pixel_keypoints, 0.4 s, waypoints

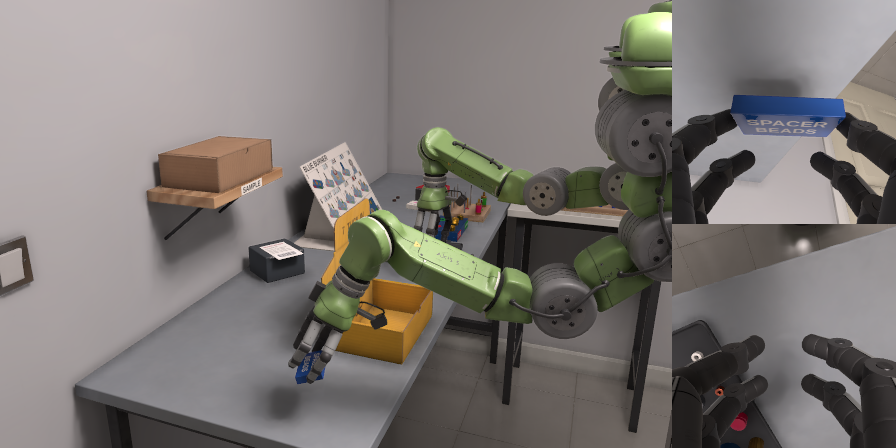R 256 43 1607, 2 95 31, -61 26 -75, 28, tips 19 -22 146, 18 22 146, -18 22 147, -18 -22 147. L -53 232 1066, -47 83 29, -6 30 -95, 73, tips 18 47 147, 18 -43 147, -18 -32 146, -18 31 146. Base. Camera 1525, -2 -95 -31

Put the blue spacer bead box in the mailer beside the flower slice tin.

R598457500601517501591527498t500500500i500500501m500500499r500500500 L538581549499666564506637546t500493500i500512499m500501499r500499499 B500500500
